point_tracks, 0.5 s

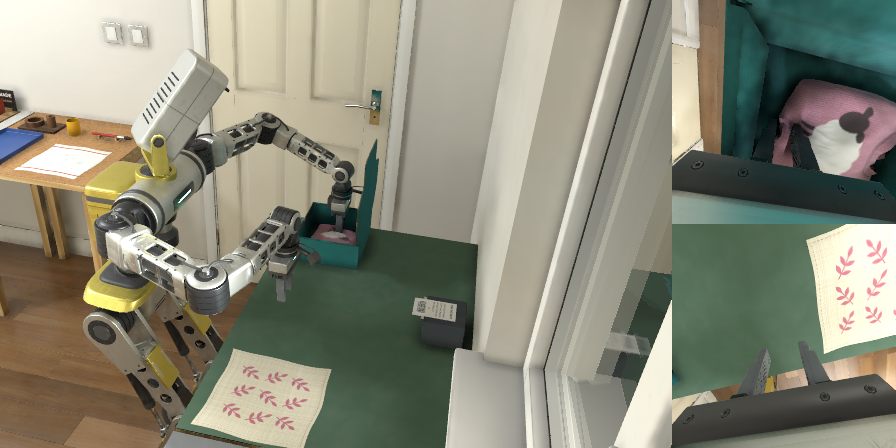R -130 171 1614, -5 86 51, -28 48 -83, 41. L 14 13 2138, -5 86 51, -22 49 -85, 21. Base. Camera 1124, 5 -86 -51
0: (284.2, 250.6, 1.552)
1: (288.1, 283.2, 1.639)
2: (279.8, 296.8, 1.588)
10: (340.9, 195.4, 2.077)
11: (337.8, 229.7, 2.121)
12: (340.4, 223.8, 2.155)
base: (0.000, 0.000, 0.000)

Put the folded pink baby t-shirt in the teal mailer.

0: (284.3, 250.6, 1.552)
1: (288.1, 283.2, 1.639)
2: (279.9, 296.8, 1.588)
10: (341.4, 193.3, 2.077)
11: (338.3, 227.7, 2.121)
12: (340.9, 221.7, 2.156)
